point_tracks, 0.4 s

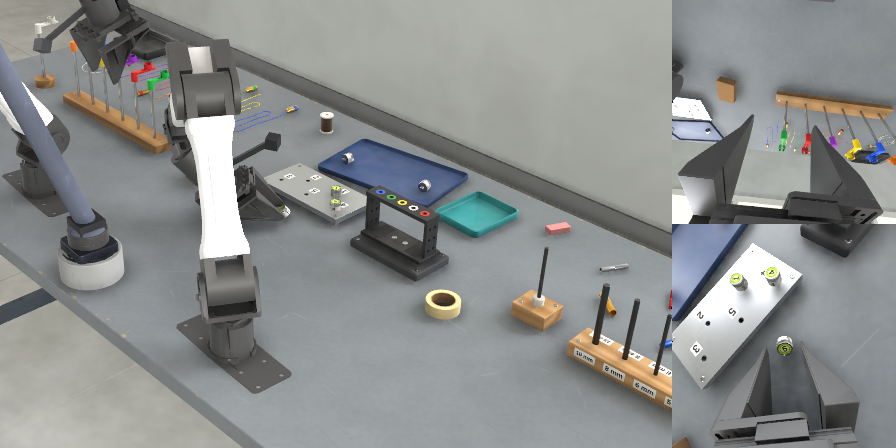R -102 -29 1743, 62 62 48, 9 55 -83, 42. L -426 -279 1816, 23 72 66, -64 -40 65, 75. Camera 885, 3 -86 -51
0: (231.1, 162.4, 1.685)
1: (276.0, 197.3, 1.769)
2: (277.5, 216.3, 1.718)
10: (76.4, 14.5, 1.737)
11: (89.9, 63.1, 1.847)
12: (115.3, 78.5, 1.785)

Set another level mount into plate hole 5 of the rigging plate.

0: (232.4, 163.0, 1.681)
1: (276.7, 196.4, 1.768)
2: (279.1, 216.1, 1.718)
10: (76.7, 14.6, 1.737)
11: (90.0, 63.2, 1.847)
12: (115.4, 78.7, 1.785)
